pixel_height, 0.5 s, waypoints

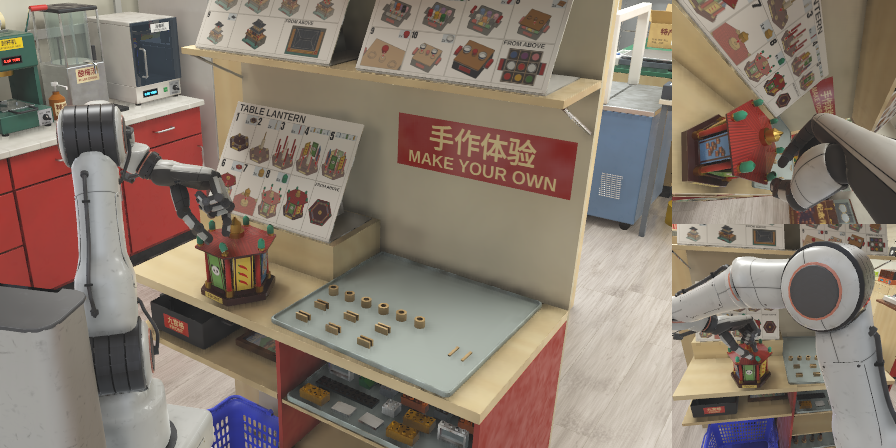R -271 650 1473, 40 82 -41, 86 -19 47, 9, tips 21 45 176, 24 87 178, 8 62 106, -14 57 94, -30 55 85. Base. Camera 831, 0 39 92, 100 0 0

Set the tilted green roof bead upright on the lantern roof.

R220241161500500500501t500500500i500500500m500500500r500500500l500500500 B500500500
